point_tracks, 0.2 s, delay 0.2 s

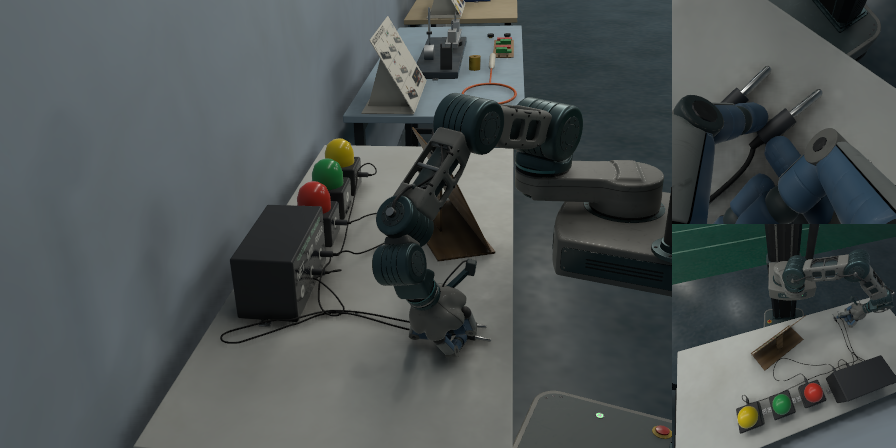R 238 221 1404, 51 59 63, -19 79 -58, 6, tips 0 -30 160, -24 0 99, 0 -6 144, -21 0 125. Base. Camera 833, -6 -90 -44
0: (434.4, 307.5, 1.328)
1: (462.2, 334.4, 1.411)
2: (461.0, 346.5, 1.396)
3: (0.000, -0.030, 0.160)
4: (-0.024, 0.000, 0.099)
5: (0.000, -0.006, 0.144)
6: (-0.021, 0.000, 0.125)
base: (0.000, 0.000, 0.000)

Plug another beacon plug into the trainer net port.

0: (435.2, 309.3, 1.328)
1: (462.7, 338.0, 1.409)
2: (461.8, 347.4, 1.397)
3: (0.000, -0.008, 0.150)
5: (0.000, -0.012, 0.139)
6: (-0.020, 0.000, 0.125)
